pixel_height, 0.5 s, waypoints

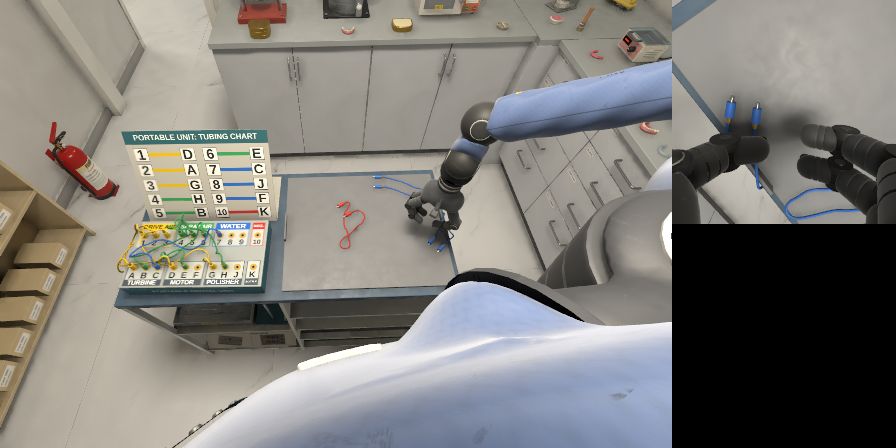R 273 814 507, -6 100 1, -84 -5 55, 25, tips 0 -24 158, 15 23 160, -15 23 160. Base. Head -25 58. Camera 905, 0 85 52, 100 0 0

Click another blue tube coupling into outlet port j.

R441224059498512493499t500500500i500500500m500500500 B500500500 E501500
